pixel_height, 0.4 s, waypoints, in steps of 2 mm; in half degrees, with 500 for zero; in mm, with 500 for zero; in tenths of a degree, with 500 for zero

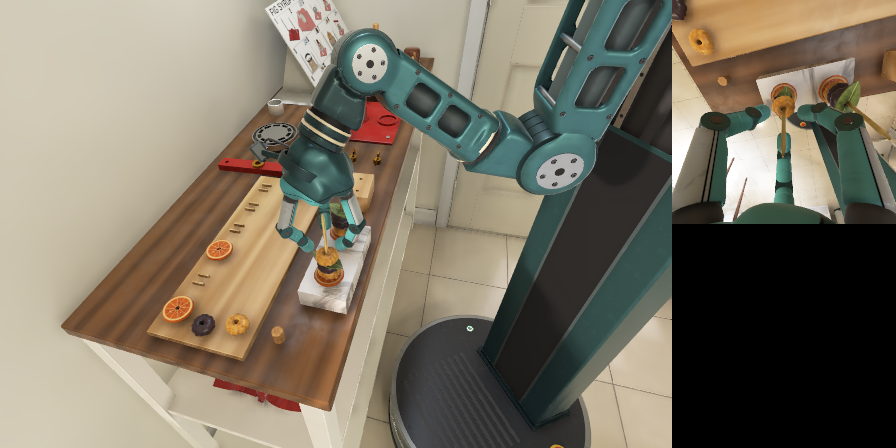R -42 386 388, 0 100 0, 86 0 51, 37, tips 0 -27 152, 24 14 152, -22 13 153. Base. Camera 1356, -5 69 73, 100 7 0

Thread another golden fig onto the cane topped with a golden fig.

R299224504500497500525t500489500i510506500m489507500 B500500500
